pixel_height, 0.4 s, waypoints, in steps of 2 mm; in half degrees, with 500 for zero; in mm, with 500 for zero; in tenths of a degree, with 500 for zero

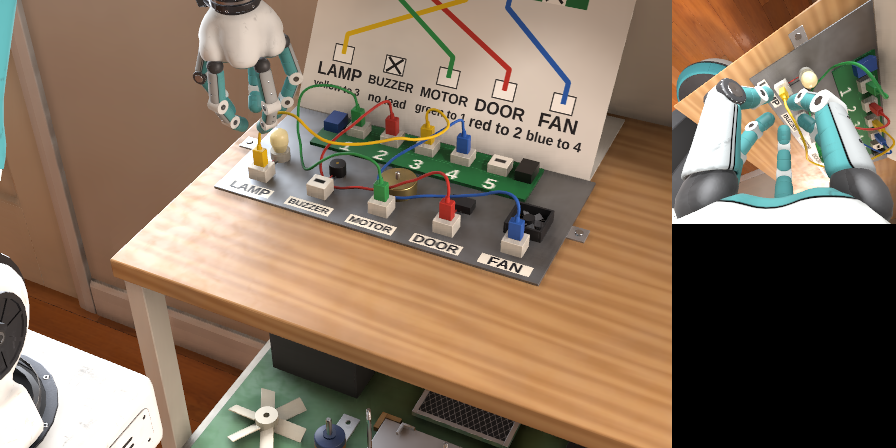R -129 661 1060, 3 100 5, 92 -1 -39, 41, tips 0 -33 147, 19 -6 147, 15 21 146, -15 21 147, -19 -6 147. Base. Camera 1583, -3 62 78, 100 4 0

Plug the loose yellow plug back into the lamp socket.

R241087476500500500501t500500500i500500501m500500500r500501500l500500500 B500500500
